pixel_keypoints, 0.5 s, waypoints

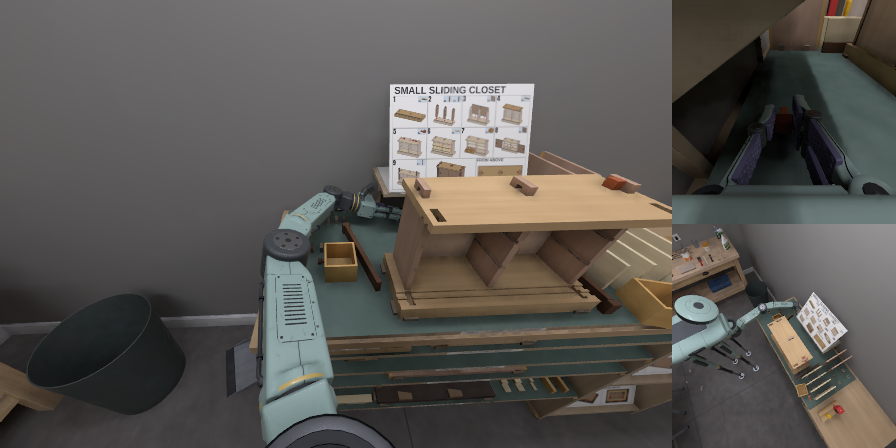R 219 -45 831, 96 18 21, 6 60 -80, 21. Base. Camera 514, 0 -80 -60

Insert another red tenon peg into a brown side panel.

R474454391508461398509465416 B500500500
